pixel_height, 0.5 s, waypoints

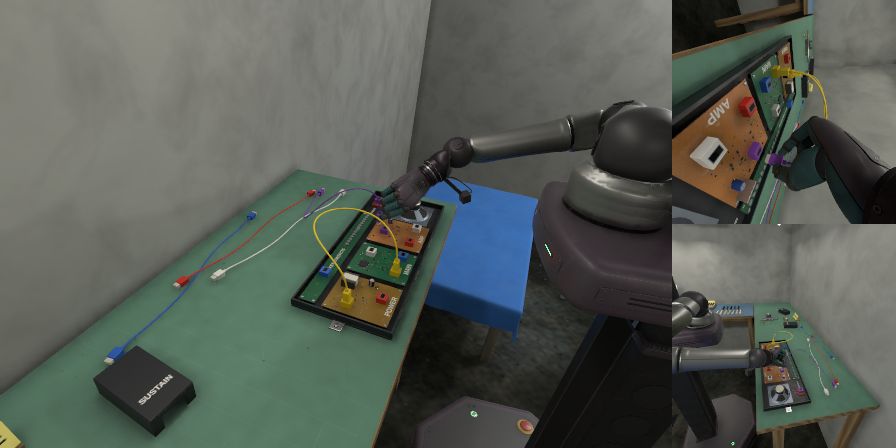R 135 492 837, -66 69 27, -41 -3 -91, 4, tips 16 33 124, 16 59 126, 7 45 63, -10 43 56, -22 41 51. Base. Camera 557, 2 53 85, 100 -4 0

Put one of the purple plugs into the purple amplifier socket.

R381218053482498462496t501507498i501492498m500499502r500499501l501500502 B500500500
